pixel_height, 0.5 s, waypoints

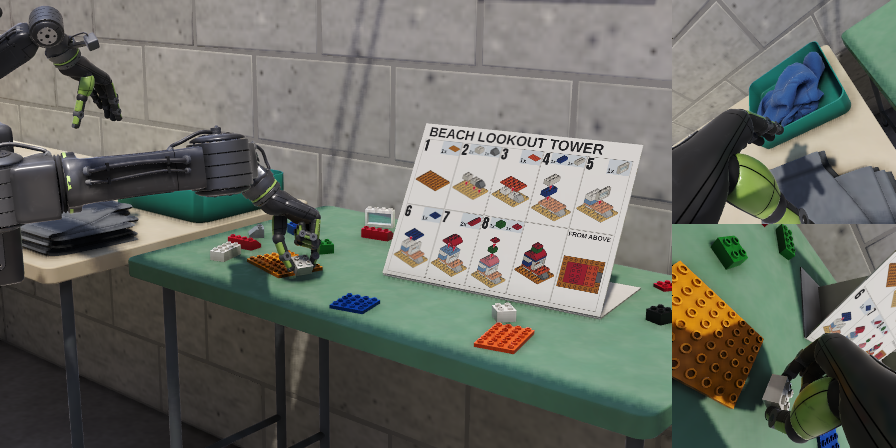R -66 530 1755, 13 96 -26, 89 0 45, 15, tips 15 26 124, 15 67 125, 6 45 63, -10 43 56, -22 42 51. L -501 315 2087, 0 100 0, -52 0 -85, 96, tips 15 12 123, 21 -106 124, 4 -106 125, -13 -107 122, -28 -104 102. Base. Camera 564, 0 25 97, 100 1 0

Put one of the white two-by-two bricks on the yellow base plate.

R301262032461499480485t501516495i502485495m500500500r500500500l500500500 L096118249500500500500
